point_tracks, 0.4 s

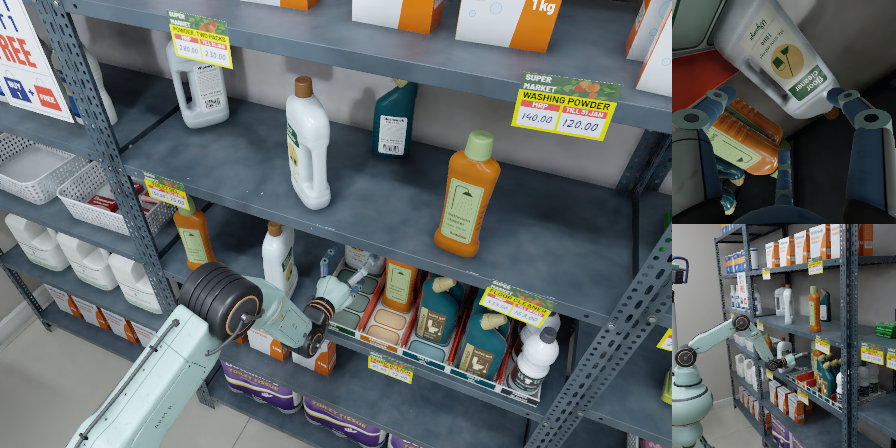R 48 102 1236, 50 -60 62, -23 -79 -57, 110, tips 0 -67 148, 53 31 149, -53 30 149. Base. Camera 1071, 0 -72 -69
0: (330.3, 295.8, 1.161)
1: (359.1, 281.4, 1.274)
2: (348.5, 243.7, 1.199)
3: (0.000, -0.067, 0.148)
4: (0.053, 0.031, 0.149)
5: (-0.053, 0.030, 0.149)
base: (0.000, 0.000, 0.000)

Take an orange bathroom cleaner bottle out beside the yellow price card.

0: (332.2, 303.1, 1.147)
1: (355.7, 288.3, 1.273)
2: (359.3, 250.4, 1.167)
3: (0.000, -0.073, 0.146)
4: (0.063, 0.036, 0.146)
5: (-0.063, 0.036, 0.146)
